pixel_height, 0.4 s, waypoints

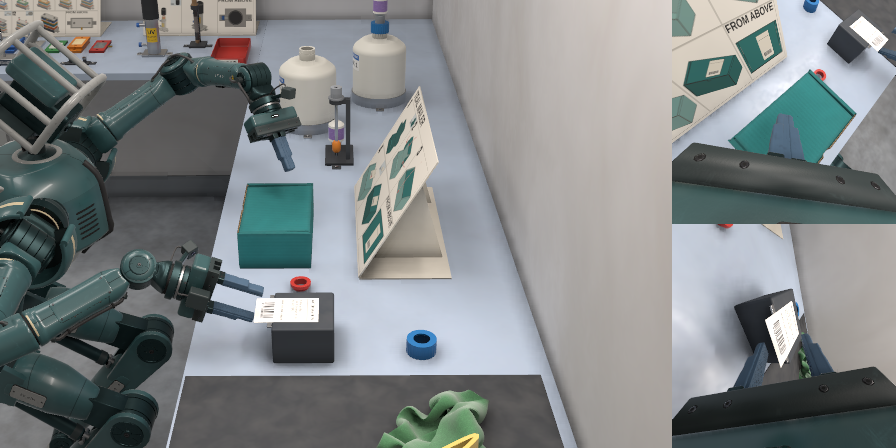R -155 886 1318, 94 35 1, 35 -94 -1, 48. L -107 812 1740, 36 76 -54, -82 -1 -57, 0. Base. Camera 978, 0 48 88, 100 0 0

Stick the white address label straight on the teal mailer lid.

R256302092 L287164166500500500501 B500500500
